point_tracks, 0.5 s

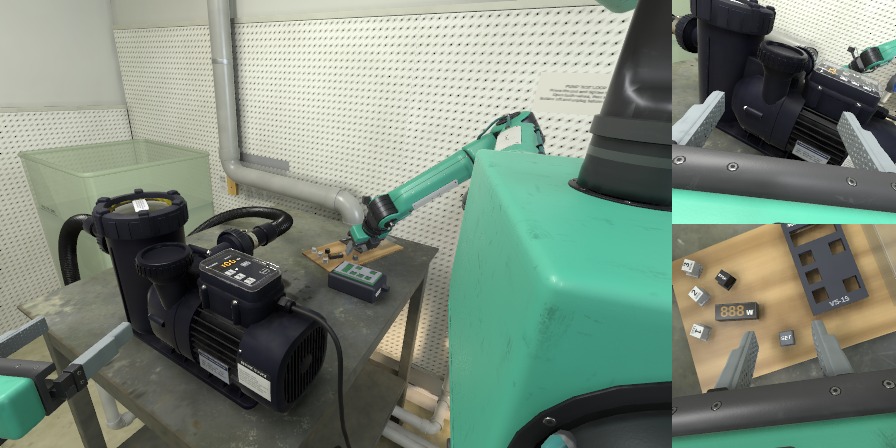R 67 81 1069, -31 56 77, 87 -15 46, 52. L -315 131 405, 14 -31 94, 99 1 -15, 110. Base. Camera 534, 5 -92 -39
0: (370.5, 227.9, 0.977)
1: (346.1, 250.4, 1.052)
2: (365.2, 246.2, 1.086)
10: (-43.4, 415.0, 0.292)
11: (124.0, 334.1, 0.396)
12: (30.5, 327.9, 0.415)
base: (0.000, 0.000, 0.000)

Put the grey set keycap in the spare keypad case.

0: (369.0, 233.3, 0.987)
1: (348.5, 254.3, 1.069)
2: (360.9, 251.5, 1.090)
10: (-43.1, 414.9, 0.293)
11: (124.0, 334.2, 0.396)
12: (30.6, 327.9, 0.415)
